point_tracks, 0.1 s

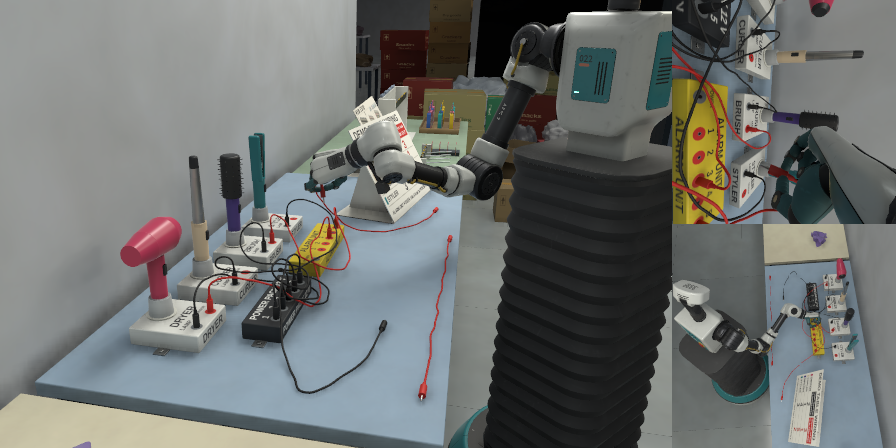R -38 -85 1404, -24 38 89, -95 12 -30, 0, tips 18 35 106, 19 56 108, 7 45 63, -10 43 56, -22 42 51. Base. Camera 1379, 0 -94 -34
0: (331.0, 165.5, 1.296)
1: (323.5, 188.1, 1.407)
2: (315.7, 188.9, 1.401)
3: (0.018, 0.035, 0.106)
4: (0.019, 0.056, 0.108)
5: (0.007, 0.045, 0.063)
6: (-0.010, 0.043, 0.056)
7: (-0.022, 0.042, 0.051)
base: (0.000, 0.000, 0.000)

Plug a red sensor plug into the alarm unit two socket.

0: (333.0, 194.4, 1.314)
1: (324.3, 207.7, 1.429)
2: (316.6, 208.3, 1.424)
3: (0.020, 0.050, 0.097)
4: (0.022, 0.041, 0.099)
5: (0.007, 0.045, 0.062)
6: (-0.011, 0.043, 0.056)
